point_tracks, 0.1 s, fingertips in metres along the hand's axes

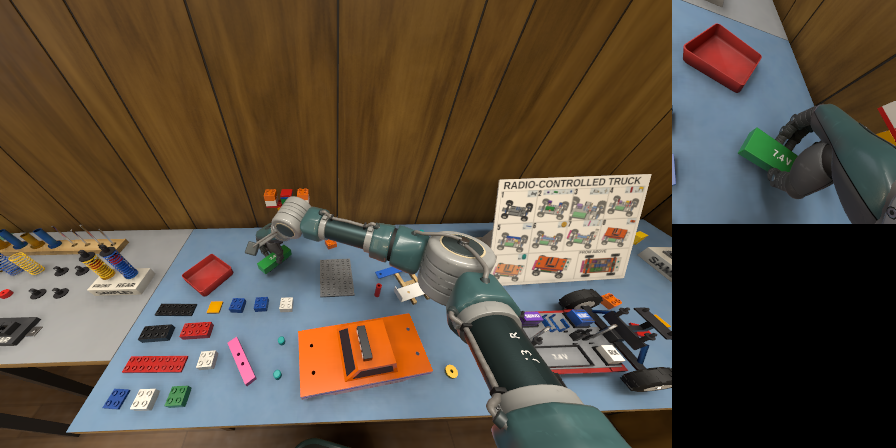R -183 94 659, 0 74 67, -78 -42 47, 29, tips 15 25 124, 24 69 125, 6 69 126, -10 41 58, -21 41 52. Base. Camera 1391, 0 -74 -68
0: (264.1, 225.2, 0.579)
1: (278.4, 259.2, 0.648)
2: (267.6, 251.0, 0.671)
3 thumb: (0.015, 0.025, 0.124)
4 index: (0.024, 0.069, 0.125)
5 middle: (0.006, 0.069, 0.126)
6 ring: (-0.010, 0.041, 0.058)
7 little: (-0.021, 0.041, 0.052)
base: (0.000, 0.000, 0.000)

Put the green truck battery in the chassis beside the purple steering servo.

0: (267.3, 221.9, 0.564)
1: (279.2, 256.1, 0.636)
2: (272.3, 249.6, 0.654)
3 thumb: (0.016, 0.041, 0.120)
4 index: (0.023, 0.061, 0.123)
5 middle: (0.006, 0.060, 0.123)
